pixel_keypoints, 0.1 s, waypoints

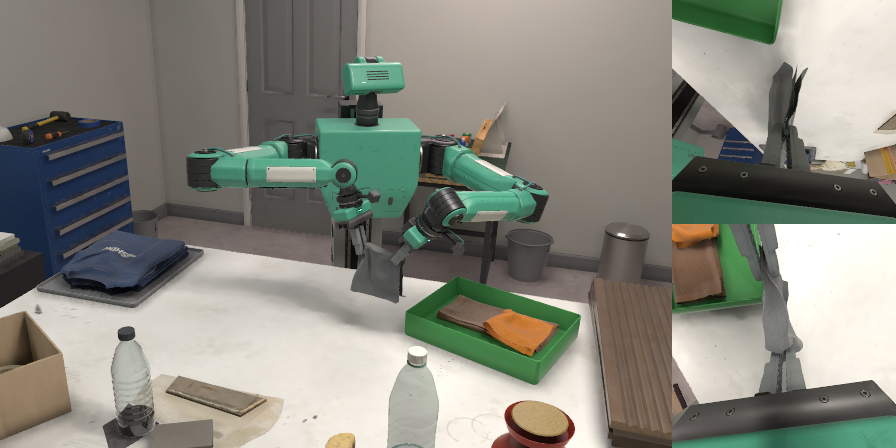R 67 67 1670, 22 96 19, -58 29 -76, 7. L 160 89 1612, -50 62 60, -57 28 -77, 7. Base. Camera 1687, 2 -94 -35

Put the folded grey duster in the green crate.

R527471500541532502534538498 L603505502571552498577545502 B500500500
